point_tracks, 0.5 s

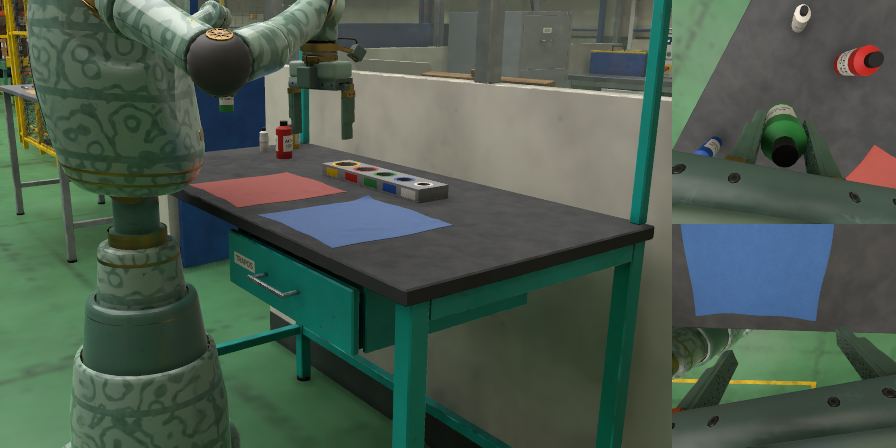R -27 -170 1315, 1 96 26, 76 16 -63, 110. L -313 -381 2100, 10 91 40, 82 15 -55, 39. Base. Camera 1242, 0 -96 -26
0: (319.0, 60.5, 1.284)
1: (293.9, 125.8, 1.356)
2: (348.1, 131.6, 1.275)
10: (219.1, 48.7, 2.052)
11: (233.7, 91.2, 2.083)
12: (218.5, 90.2, 2.116)
base: (0.000, 0.000, 0.000)

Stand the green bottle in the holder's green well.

10: (229.6, 51.7, 2.027)
11: (243.5, 94.7, 2.058)
12: (229.6, 93.6, 2.091)
